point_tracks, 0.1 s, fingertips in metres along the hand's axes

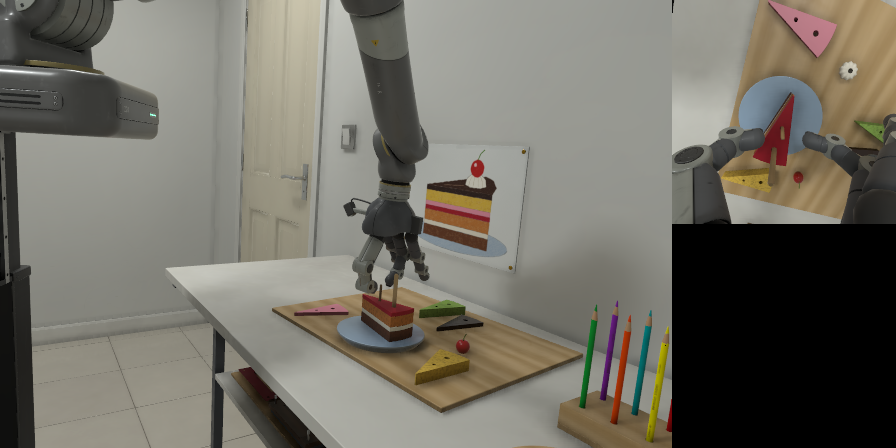R 87 122 959, -11 97 21, 60 -10 79, 46, tips 0 -36 158, 30 124 157, 0 33 160, -30 122 159. Base. Camera 365, 6 -99 -15
0: (388.1, 225.9, 0.934)
1: (370.4, 289.5, 0.933)
2: (388.5, 282.6, 0.985)
3 thumb: (0.000, -0.036, 0.158)
4 index: (0.030, 0.124, 0.157)
5 middle: (0.000, 0.033, 0.160)
6 ring: (-0.030, 0.122, 0.159)
base: (0.000, 0.000, 0.000)

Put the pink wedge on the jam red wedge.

0: (375.9, 221.9, 0.962)
1: (364.1, 285.3, 0.953)
2: (375.9, 277.4, 1.013)
6 ring: (-0.030, 0.126, 0.155)
